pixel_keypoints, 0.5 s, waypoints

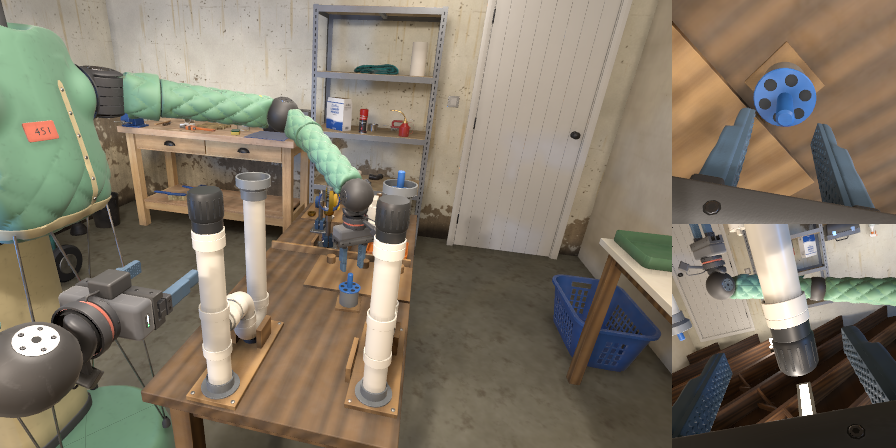R -258 75 575, 21 -33 92, -98 -13 18, 86. L 45 116 1101, -5 92 38, -89 13 -44, 45. Base. Camera 655, 5 -92 -38

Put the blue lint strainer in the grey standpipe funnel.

R264640500 L516527519503588518522581518 B500500500
